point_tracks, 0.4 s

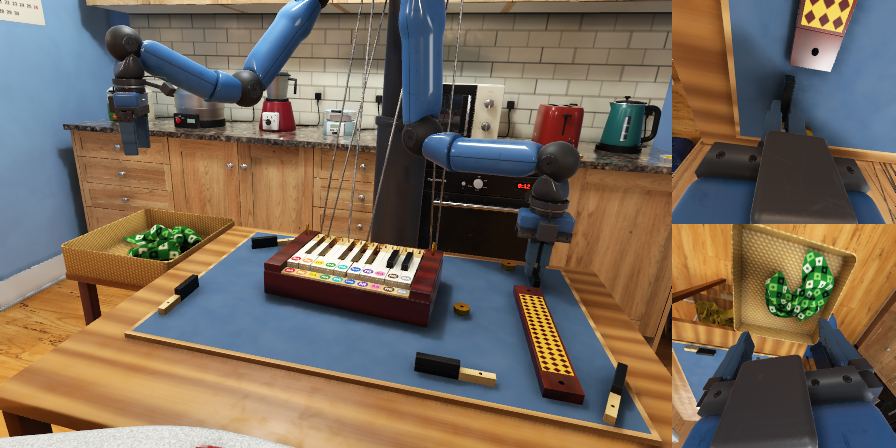R -470 -185 997, -3 94 34, -15 -34 93, 94. L 408 94 862, -3 94 33, -96 -12 25, 12. Base. Camera 401, 3 -94 -33
0: (129.9, 92.3, 0.957)
1: (129.5, 149.4, 0.944)
2: (143.4, 141.5, 1.050)
10: (545.5, 213.0, 0.822)
11: (525.6, 267.4, 0.866)
12: (542.2, 269.8, 0.858)
base: (0.000, 0.000, 0.000)

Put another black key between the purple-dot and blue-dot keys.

0: (129.8, 92.3, 0.957)
1: (129.4, 149.4, 0.944)
2: (143.3, 141.5, 1.050)
10: (546.7, 205.7, 0.818)
11: (528.1, 260.9, 0.862)
12: (541.8, 262.8, 0.855)
